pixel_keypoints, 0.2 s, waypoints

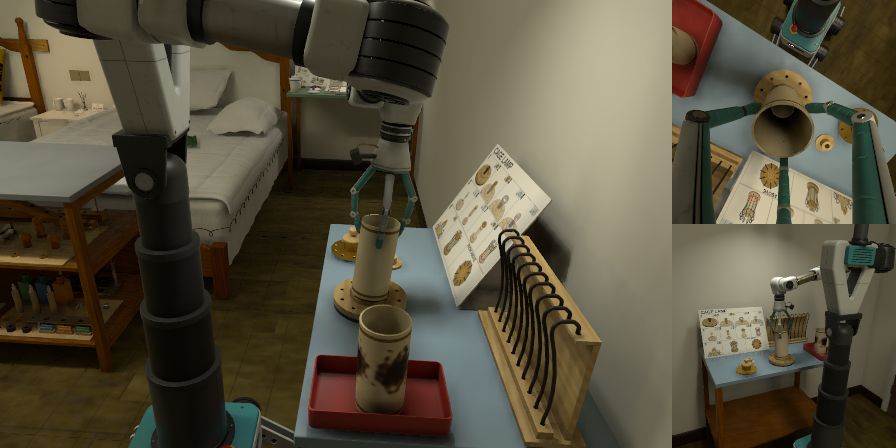R 89 23 1002, -12 92 38, 6 -37 93, 73, tips 0 -44 199, 36 21 199, -37 21 199. Base. Camera 601, 2 -91 -42

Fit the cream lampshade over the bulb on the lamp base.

R549435501542527509542505495t500519497i475483493m525485494 B500500500
